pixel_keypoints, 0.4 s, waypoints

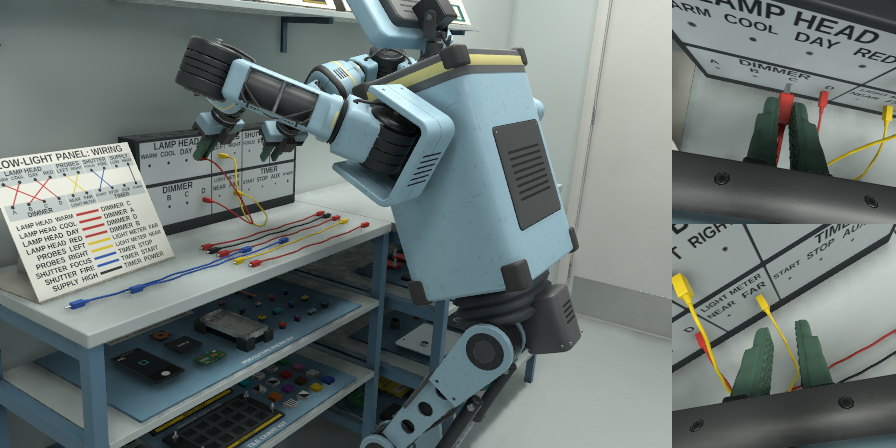R -175 -178 1694, -45 50 74, 82 -9 56, 21. L -325 -169 1563, -54 64 55, 58 -19 79, 11. Base. Camera 1338, 5 -96 -27

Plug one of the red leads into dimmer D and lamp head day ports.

R470335537452379543469379537 L385348521366400517361401523 B500500500
